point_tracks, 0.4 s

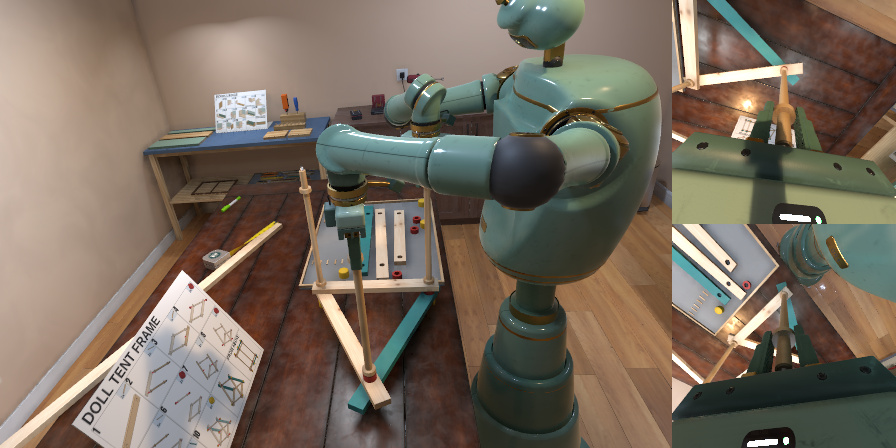R 219 -99 1072, 12 87 48, 81 20 -56, 29. L 37 62 823, 12 87 48, -1 48 -88, 29. Base. Camera 825, -12 -87 -48
0: (424.9, 134.0, 1.014)
1: (416.7, 180.5, 1.086)
2: (435.2, 183.5, 1.059)
10: (348.1, 198.5, 0.766)
11: (355.2, 263.9, 0.802)
12: (354.5, 249.6, 0.844)
base: (0.000, 0.000, 0.000)

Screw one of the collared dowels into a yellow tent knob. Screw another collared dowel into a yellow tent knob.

0: (424.9, 134.2, 1.014)
1: (422.0, 181.6, 1.077)
2: (429.6, 182.8, 1.066)
10: (348.0, 198.9, 0.766)
11: (354.9, 259.9, 0.815)
12: (354.6, 253.9, 0.832)
